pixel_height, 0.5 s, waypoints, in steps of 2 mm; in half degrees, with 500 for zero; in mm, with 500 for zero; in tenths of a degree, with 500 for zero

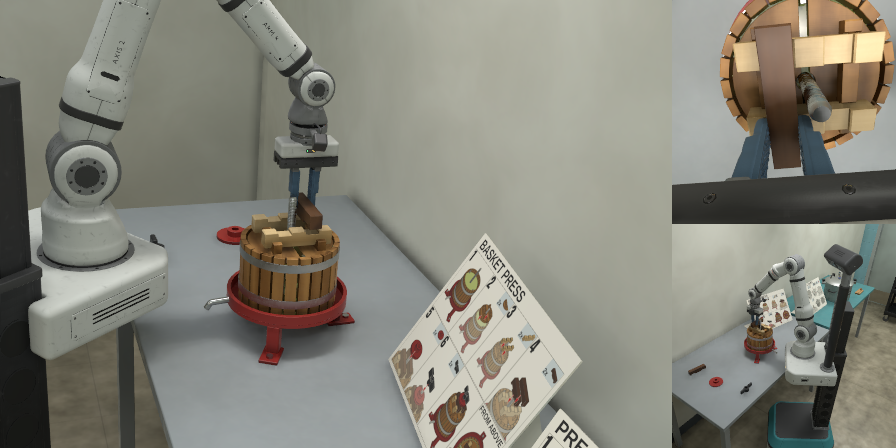R -14 621 1546, -1 100 0, -94 -1 -34, 23. Base. Camera 1629, 3 39 92, 100 -8 0

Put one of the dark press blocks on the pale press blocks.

R301209494500500500477 B499500500
